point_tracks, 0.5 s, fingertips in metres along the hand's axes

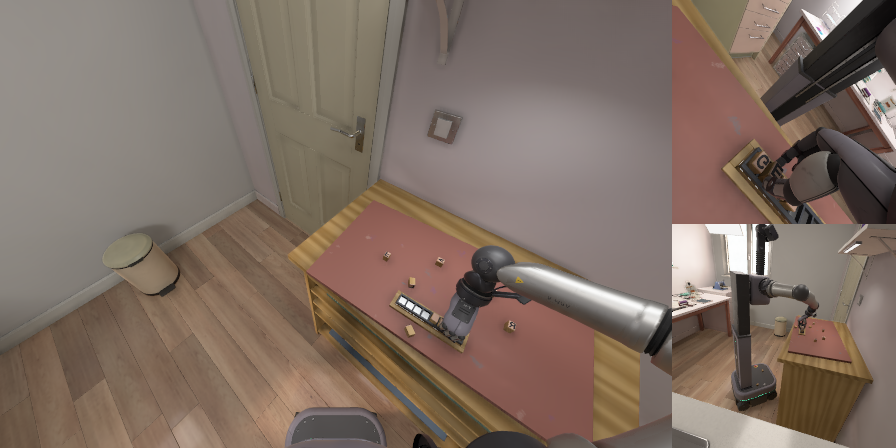R 274 247 554, 12 54 83, -58 72 -39, 8, tips 13 24 105, 13 53 105, 6 36 58, -8 34 52. Base. Head 0 48. Camera 1489, 0 -67 -74
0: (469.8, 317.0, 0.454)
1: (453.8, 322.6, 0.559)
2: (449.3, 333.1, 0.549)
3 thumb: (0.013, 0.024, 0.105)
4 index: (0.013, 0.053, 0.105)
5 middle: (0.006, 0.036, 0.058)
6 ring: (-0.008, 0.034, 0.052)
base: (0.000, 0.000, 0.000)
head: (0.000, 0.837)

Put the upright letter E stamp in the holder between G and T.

0: (469.7, 318.5, 0.455)
1: (453.0, 324.7, 0.559)
2: (449.7, 332.2, 0.551)
3 thumb: (0.015, 0.042, 0.099)
4 index: (0.016, 0.036, 0.099)
5 middle: (0.006, 0.036, 0.055)
6 ring: (-0.008, 0.035, 0.048)
